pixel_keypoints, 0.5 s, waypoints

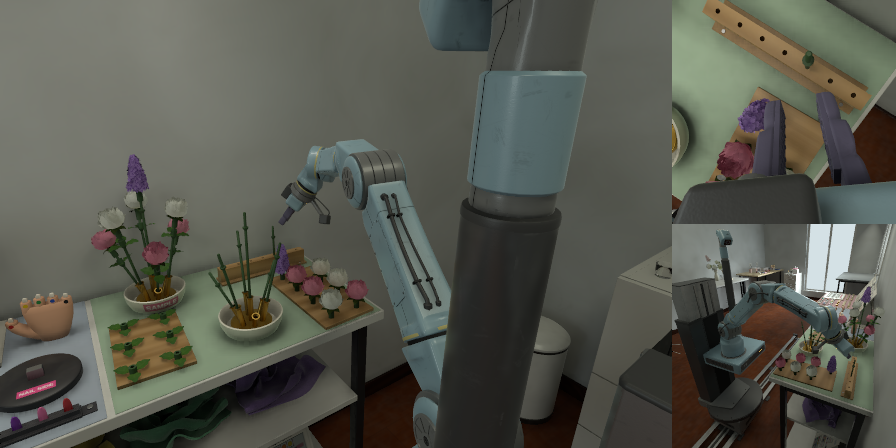R -141 -12 1106, -56 72 41, 24 -33 91, 23. Base. Camera 534, 0 -94 -35

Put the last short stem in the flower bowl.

R466450524440503525446495524 B500500500
